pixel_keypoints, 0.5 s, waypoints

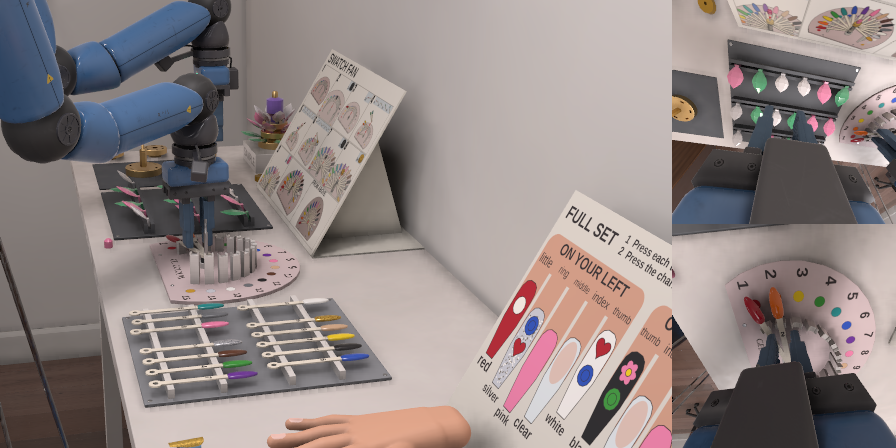R -218 22 1763, -1 95 31, 93 -11 35, 20. L -221 -164 2008, -1 95 30, 27 29 -92, 31. Base. Camera 594, 1 -95 -31

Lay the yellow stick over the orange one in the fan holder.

R360360488349474488375470488 B500500500
